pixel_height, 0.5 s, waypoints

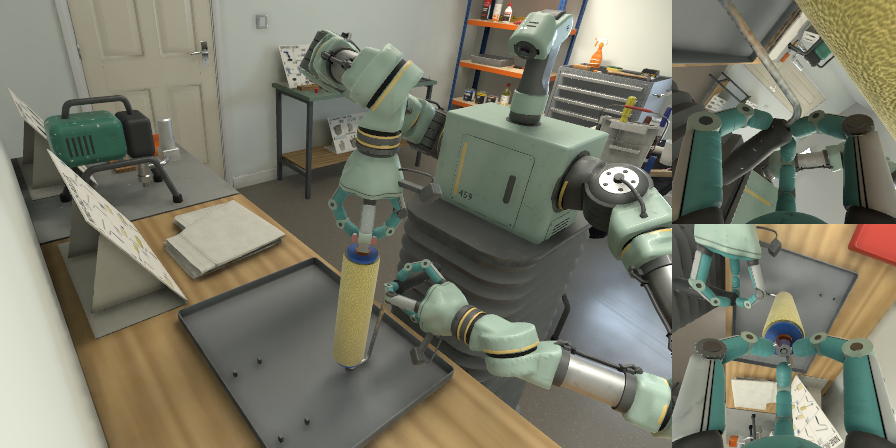R 62 344 547, -3 100 1, -92 -2 -40, 23, tips 0 -20 133, 17 10 133, -17 10 132. L 138 484 625, -62 12 77, -77 -25 -59, 21, tips 0 16 128, 22 -9 132, -16 -3 130. Base. Camera 654, 3 50 87, 100 -6 0

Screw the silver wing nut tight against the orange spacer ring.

R362245300499506500477t500502500i496497499m504498500 L394281170500500500485t500495496i479511486m517499490 B500500500
